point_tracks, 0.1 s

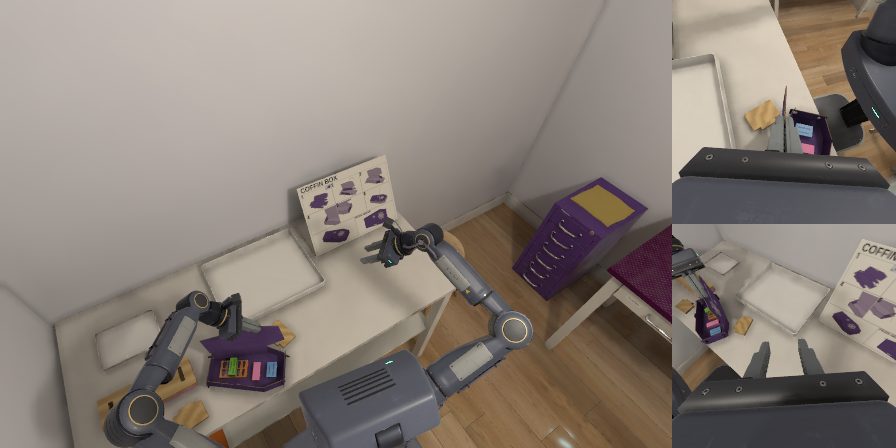R 98 96 1230, -71 26 66, 31 -72 62, 40. L -248 321 1209, 64 43 64, 16 74 -66, 1. Base. Camera 1319, 3 -65 -76
0: (397.0, 244.7, 1.151)
1: (363.5, 260.8, 1.211)
2: (368.5, 246.2, 1.249)
10: (222.9, 315.8, 1.132)
11: (254.9, 329.9, 1.202)
12: (254.7, 323.6, 1.216)
base: (0.000, 0.000, 0.000)

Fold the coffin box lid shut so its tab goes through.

0: (397.0, 244.7, 1.152)
1: (363.6, 260.8, 1.211)
2: (368.5, 246.2, 1.249)
10: (222.7, 328.7, 1.109)
11: (255.2, 337.3, 1.190)
12: (254.9, 330.8, 1.200)
